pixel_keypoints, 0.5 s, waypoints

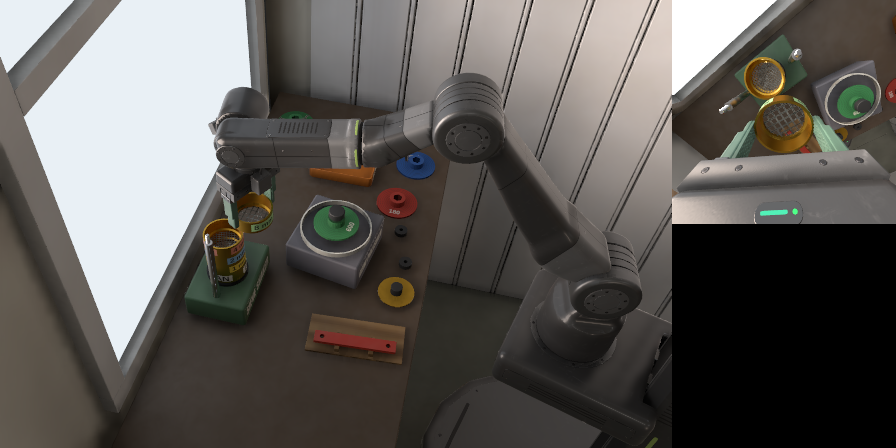R -158 -30 1318, -3 66 75, 69 -53 49, 79. Camera 1250, 3 -66 -75

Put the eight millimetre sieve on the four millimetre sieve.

R378417528367501529402467523
